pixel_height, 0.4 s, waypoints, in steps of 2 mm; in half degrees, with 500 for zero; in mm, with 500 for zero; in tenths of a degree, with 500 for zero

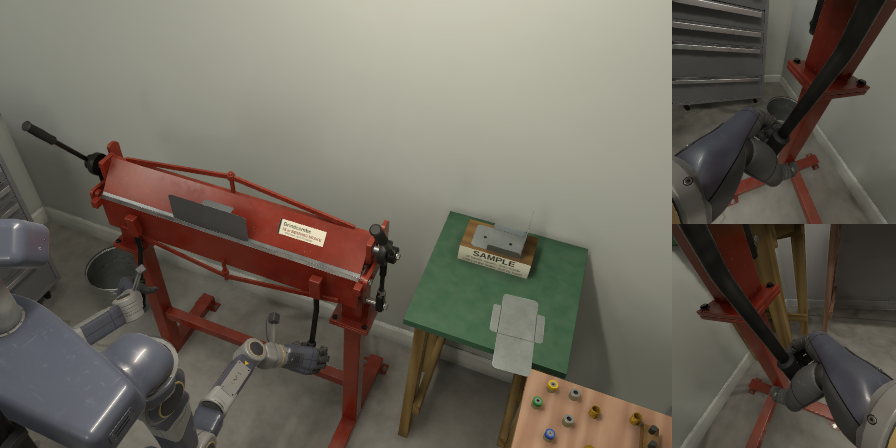R -61 1415 967, 21 69 69, 95 3 -32, 37, tips 15 20 124, 21 73 125, 4 71 125, -12 74 121, -27 77 109. L -582 1415 1193, 36 69 63, 88 -3 -47, 37, tips 15 -20 124, 21 -73 125, 4 -71 125, -12 -74 121, -27 -76 109. Base. Camera 1945, 0 69 72, 100 0 0

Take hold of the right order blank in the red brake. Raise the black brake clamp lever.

R309349279500500500502t500500500i500501500m500503500r500502500l500500500 L138285280500500500503t500501500i500499500m500497500r500499500l500499500 B500500500
